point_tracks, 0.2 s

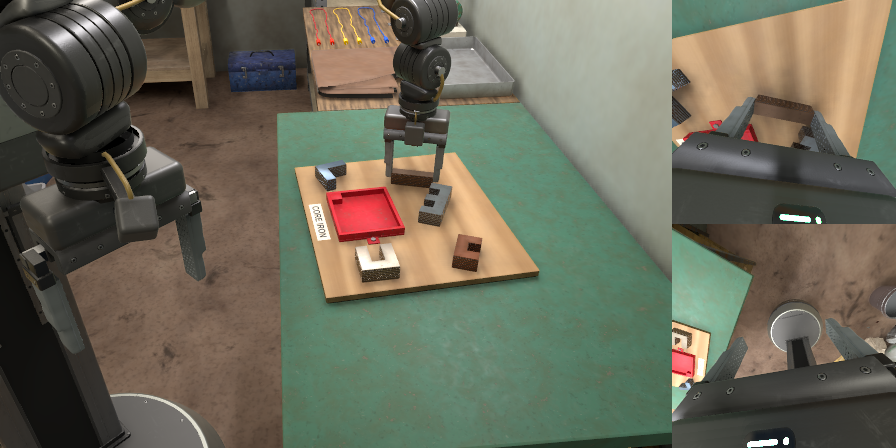R -173 64 506, 1 81 58, -68 43 -59, 110. L 143 -98 1090, 0 81 58, 98 12 -18, 77. Base. Camera 599, -1 -81 -58
0: (102.8, 178.4, 0.436)
1: (197.2, 261.8, 0.545)
2: (63.9, 337.7, 0.468)
10: (416.7, 111.3, 1.020)
11: (437.9, 173.5, 1.081)
12: (385.9, 167.9, 1.098)
base: (0.000, 0.000, 0.000)

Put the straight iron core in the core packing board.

0: (102.9, 178.6, 0.436)
1: (197.4, 261.9, 0.545)
2: (64.0, 337.9, 0.468)
10: (417.0, 105.2, 1.013)
11: (435.5, 168.3, 1.074)
12: (388.7, 162.6, 1.091)
